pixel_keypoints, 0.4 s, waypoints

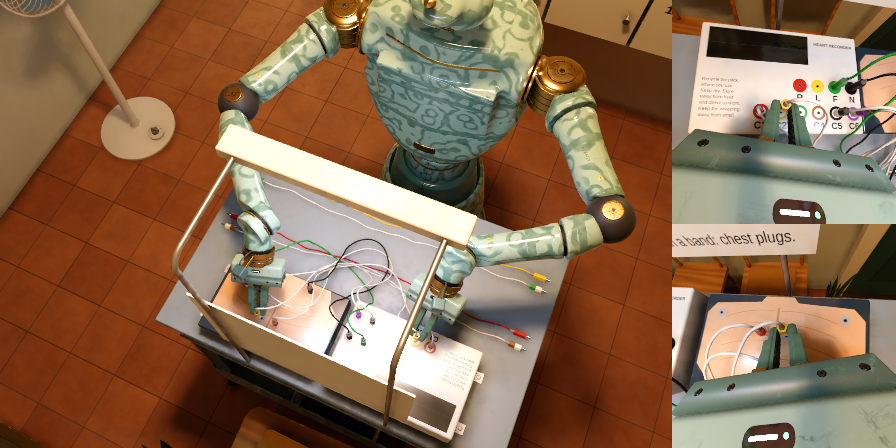R -173 188 1397, -6 91 41, -99 -11 10, 12. L 176 231 1333, -31 82 48, -82 -49 30, 12. Base. Camera 1429, -5 -42 -91

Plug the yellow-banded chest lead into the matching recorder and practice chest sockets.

R422554501427625501418624501 L603596502577657501585664503 B500500500
